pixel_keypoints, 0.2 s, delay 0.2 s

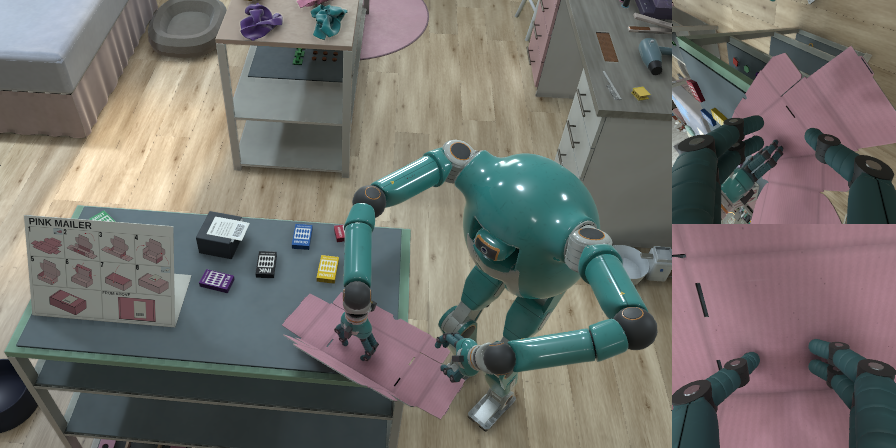R 53 341 1873, 0 69 73, 82 42 -40, 49, tips 0 -34 146, 12 33 147, -12 33 147. L 278 340 1749, -39 15 91, 6 99 -14, 41, tips 0 30 145, 12 -28 147, -12 -28 146. Base. Camera 2467, 0 -68 -73

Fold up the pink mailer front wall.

R518648504507675505530696503t500499500i500500500m500501500 L649678542619687539613661531t500500500i500500499m500501500
